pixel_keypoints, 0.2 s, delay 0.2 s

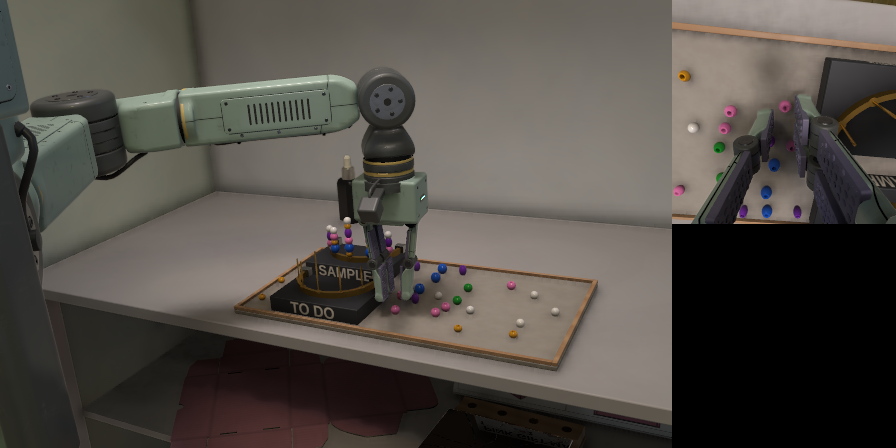R 79 79 956, 8 95 31, -91 -6 40, 18. Base. Camera 431, -8 -95 -32

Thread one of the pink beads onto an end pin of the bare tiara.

R553459503572591503545587503 B500500500
